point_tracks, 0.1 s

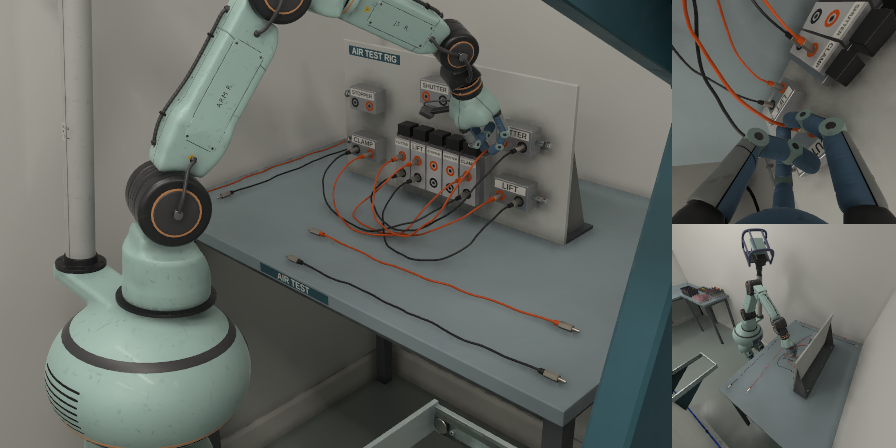R 294 -144 1633, 36 67 65, 63 -69 36, 14, tips 0 28 102, 8 3 144, -8 4 143. Base. Camera 778, -4 -90 -43
0: (470.8, 101.7, 1.555)
1: (481.4, 154.6, 1.627)
2: (491.4, 143.1, 1.639)
3: (0.000, 0.028, 0.102)
4: (0.008, 0.003, 0.144)
5: (-0.008, 0.004, 0.143)
base: (0.000, 0.000, 0.000)

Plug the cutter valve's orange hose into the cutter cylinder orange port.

0: (470.5, 101.7, 1.555)
1: (481.5, 154.2, 1.627)
2: (490.7, 143.6, 1.638)
4: (-0.007, -0.002, 0.134)
5: (0.006, -0.003, 0.134)
